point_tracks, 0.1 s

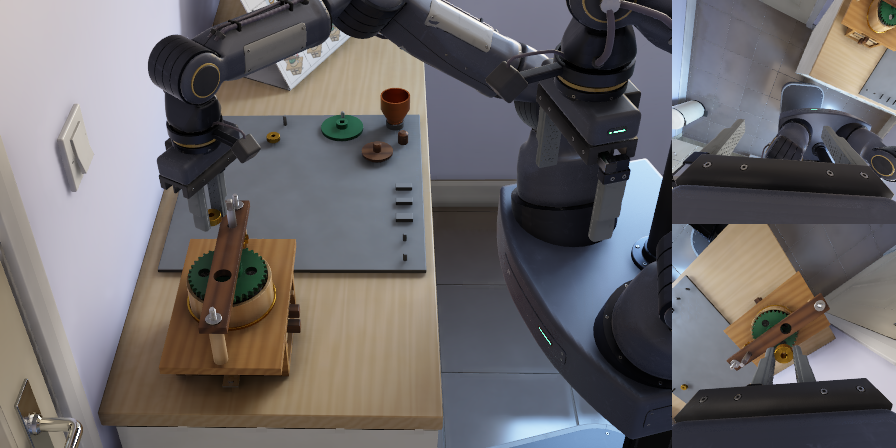R -168 -14 1250, 4 76 65, -55 56 -62, 25. L 233 -34 917, 4 76 65, -25 -62 74, 110. Base. Camera 1070, -4 -76 -65
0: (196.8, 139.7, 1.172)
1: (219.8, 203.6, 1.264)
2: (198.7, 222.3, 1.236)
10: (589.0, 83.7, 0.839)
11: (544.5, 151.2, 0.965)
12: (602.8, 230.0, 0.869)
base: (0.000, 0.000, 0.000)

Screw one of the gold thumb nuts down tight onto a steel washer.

0: (193.4, 169.8, 1.139)
1: (209.7, 237.9, 1.224)
2: (203.2, 247.8, 1.210)
10: (589.1, 84.0, 0.839)
11: (544.5, 151.4, 0.965)
12: (602.8, 230.3, 0.868)
